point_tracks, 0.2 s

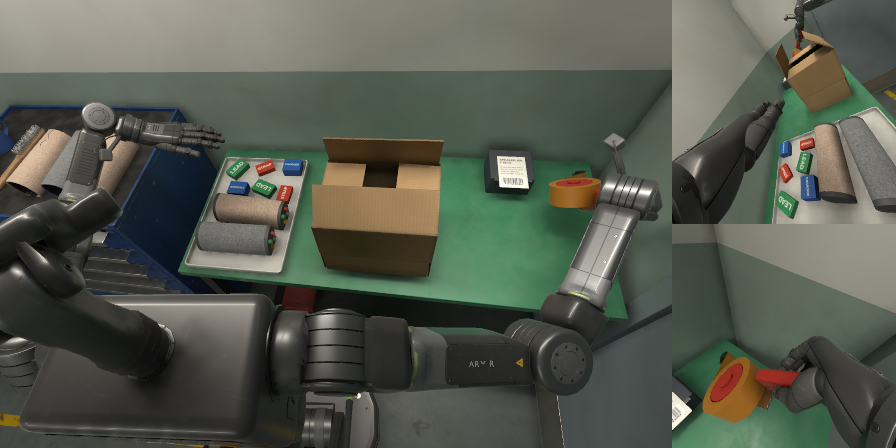R 604 -50 807, 8 12 99, 99 -12 -6, 16, tips 14 29 124, 20 60 125, 4 60 125, -10 42 113, -19 33 94. L -383 -168 982, 37 48 79, -92 29 25, 29, tips 56 -104 74, 27 -144 97, 5 -153 102, -18 -145 97, -40 -123 85. Base. Camera 945, -12 -53 -84
0: (653.1, 188.4, 0.688)
1: (601.9, 201.3, 0.808)
2: (618.9, 199.3, 0.805)
3: (0.014, 0.029, 0.124)
4: (0.020, 0.060, 0.125)
5: (0.004, 0.060, 0.125)
6: (-0.010, 0.042, 0.113)
7: (-0.019, 0.033, 0.094)
10: (157.7, 129.4, 0.887)
11: (184.0, 163.2, 0.989)
12: (199.2, 157.0, 0.976)
13: (0.056, -0.104, 0.074)
14: (0.027, -0.144, 0.097)
15: (0.005, -0.153, 0.102)
16: (-0.018, -0.145, 0.097)
17: (-0.040, -0.123, 0.085)
base: (0.000, 0.000, 0.000)

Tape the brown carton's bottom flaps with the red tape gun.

0: (653.2, 170.6, 0.675)
1: (602.1, 190.0, 0.792)
2: (611.1, 187.3, 0.793)
3: (0.017, 0.067, 0.107)
4: (0.020, 0.041, 0.117)
5: (0.004, 0.049, 0.121)
6: (-0.010, 0.040, 0.112)
7: (-0.018, 0.033, 0.094)
10: (168.7, 125.4, 0.876)
11: (192.9, 161.3, 0.975)
12: (208.7, 154.7, 0.965)
13: (0.056, -0.105, 0.074)
14: (0.027, -0.143, 0.097)
15: (0.005, -0.154, 0.101)
